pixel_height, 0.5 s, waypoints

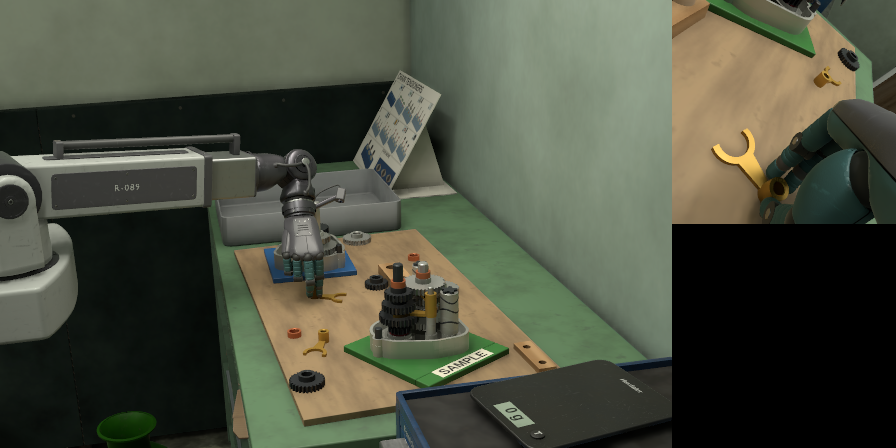R -71 664 1657, 0 100 3, 12 3 -99, 12, tips 15 34 122, 24 62 123, 6 60 123, -9 31 78, -18 32 70. Base. Camera 695, -1 31 95, 100 4 0

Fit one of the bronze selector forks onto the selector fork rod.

R313286032500500500488t501508496i499496499m500495497r500499496l502499495 B500500500
